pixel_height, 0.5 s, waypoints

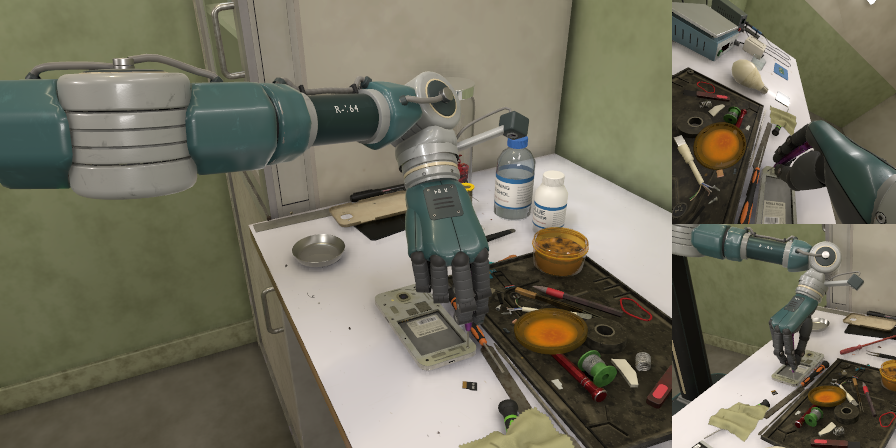R 110 389 490, 7 99 -12, 5 -12 -99, 0, tips 15 41 124, 24 56 126, 6 53 125, -10 41 62, -21 40 56. Camera 447, -4 49 87, 100 8 0

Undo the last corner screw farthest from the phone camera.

R463311055499456501501t500504499i499495498m500501500r500500500l500500500
